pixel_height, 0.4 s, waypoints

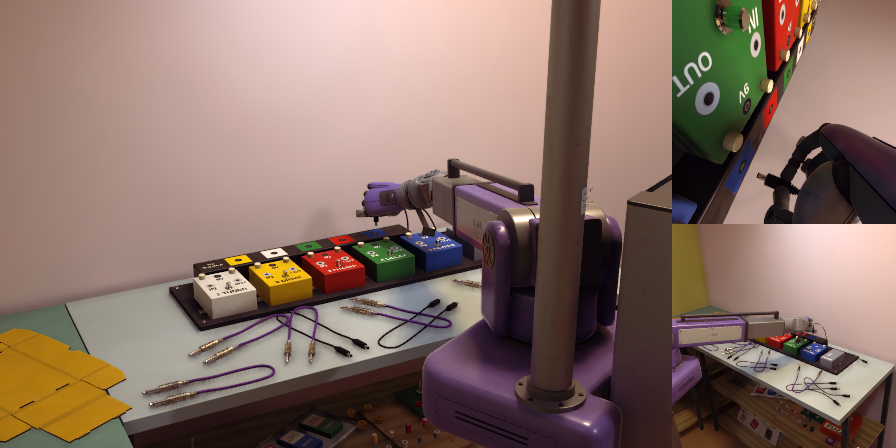R 77 688 1980, -9 48 87, -100 -3 -9, 0, tips 19 37 104, 20 57 104, 7 32 70, -8 28 64, -17 31 56. Base. Camera 797, -1 34 94, 100 2 0

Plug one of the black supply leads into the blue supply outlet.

R373213106502497497501t501509494i500493495m500500501r500500498l501500501 B500500500
